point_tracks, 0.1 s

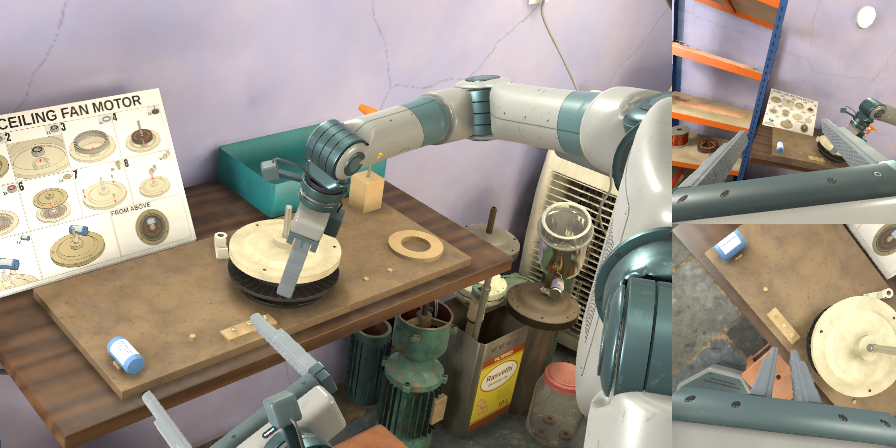R -77 95 1463, -30 78 54, 17 -52 84, 22. L -135 150 969, -54 -39 75, 78 -56 28, 128. Base. Camera 920, 10 -87 -48
0: (308.5, 223.5, 1.398)
1: (284.4, 289.6, 1.446)
2: (290.0, 274.8, 1.481)
10: (262.9, 426.9, 0.879)
11: (264.4, 323.4, 0.989)
12: (150.1, 407.2, 0.948)
base: (0.000, 0.000, 0.000)

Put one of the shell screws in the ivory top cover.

0: (261.0, 238.4, 1.402)
1: (250.6, 308.9, 1.445)
2: (251.4, 293.8, 1.480)
10: (262.3, 427.3, 0.879)
11: (264.0, 323.7, 0.989)
12: (149.6, 407.3, 0.948)
